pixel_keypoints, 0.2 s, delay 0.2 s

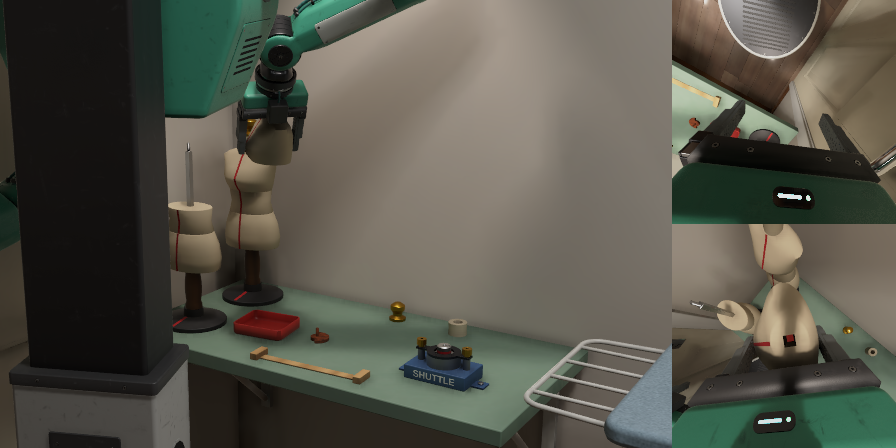R -120 -141 1786, -13 75 65, 96 -8 28, 85. L -341 51 1633, -1 97 25, -99 -5 16, 110. Base. Camera 659, 1 -97 -25

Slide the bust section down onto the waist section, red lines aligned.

R410257504372348494419340506 L286437500252542500328549500
